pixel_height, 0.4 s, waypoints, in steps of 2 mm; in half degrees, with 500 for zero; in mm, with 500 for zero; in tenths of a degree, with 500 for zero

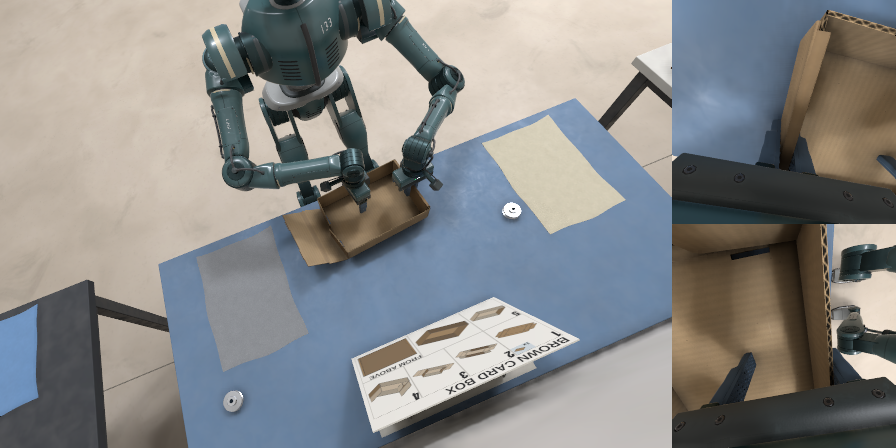R -49 979 539, -2 100 3, -50 -3 87, 75. L 122 971 554, -1 100 0, -89 -1 -45, 10. Base. Camera 1776, -10 90 42, 99 11 0

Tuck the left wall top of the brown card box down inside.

R355198398500500500499 L409191398500500499496 B500500500
